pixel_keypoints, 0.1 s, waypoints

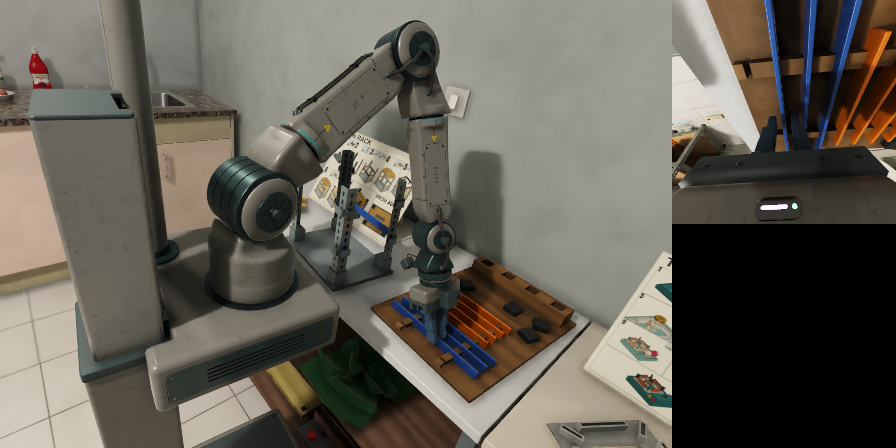R 221 242 816, 8 98 20, 82 -18 55, 20. Base. Camera 604, 11 -88 -47

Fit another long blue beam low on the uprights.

R596589504592671505604661504 B500500500
